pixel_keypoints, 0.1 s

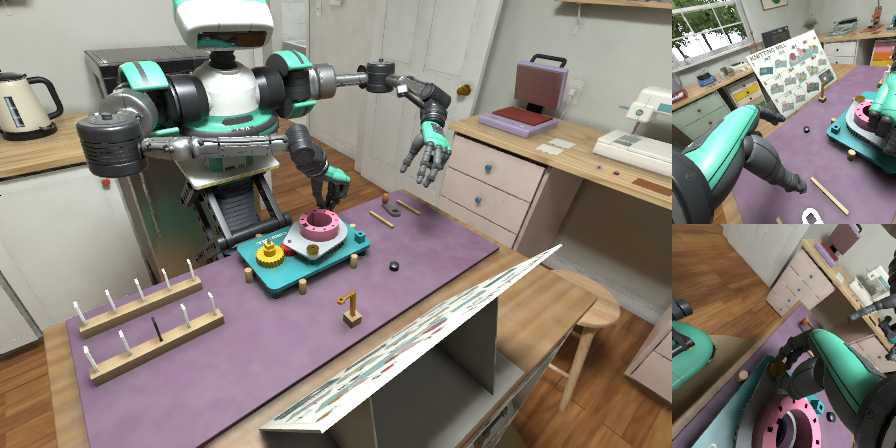R -25 -48 880, -4 82 57, 64 -42 65, 13, tips 10 33 123, 25 64 125, 5 59 123, -10 43 55, -22 42 51. L 189 -121 854, -41 88 25, -23 -36 90, 96, tips 16 12 123, 23 -103 125, 6 -106 125, -10 -40 66, -21 -39 60. Base. Camera 558, 4 -82 -57

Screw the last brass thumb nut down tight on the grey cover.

R491404502486472506492468496t508510497i498494498m500498500r500500500l501500500 L599355500566417496585432505t499487502i500505500m500508500r500500499l500500500 B500500500
